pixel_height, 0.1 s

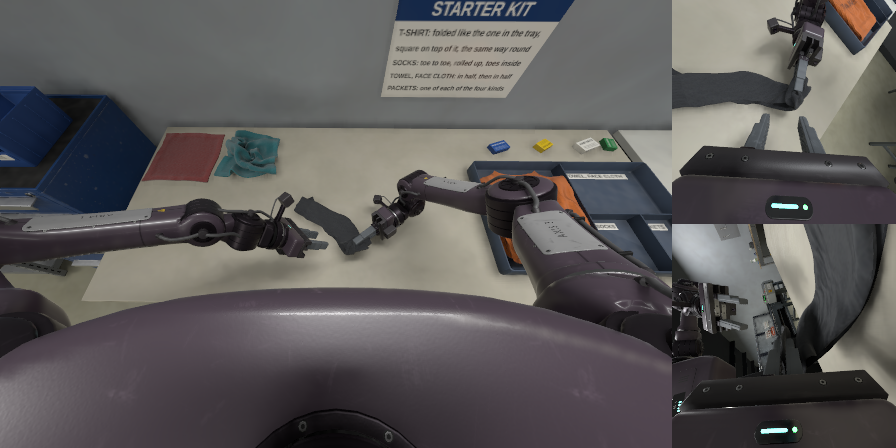R 66 631 258, -82 15 -56, 20 98 -4, 5. L -48 565 236, 67 72 20, 58 -33 -74, 40. Base. Head 0 63. Camera 714, 0 89 45, 100 0 0

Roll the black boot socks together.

R357240084485501491495 L317239149 B500500500 E500500
